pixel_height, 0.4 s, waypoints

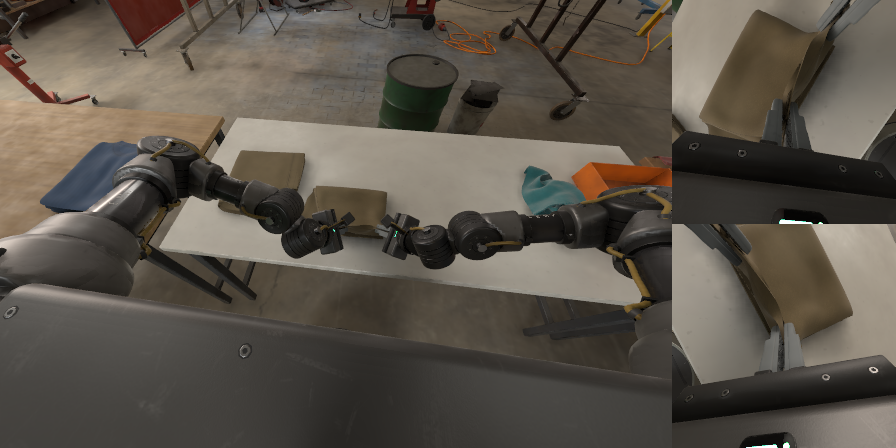R 134 580 343, -36 70 62, 35 -51 78, 4. L 21 579 351, 45 70 56, 23 51 -83, 7. Base. Head 8 58. Camera 658, 0 85 53, 100 0 0

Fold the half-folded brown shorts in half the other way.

R379240044509505499498 L342237044508495499498 B500500500
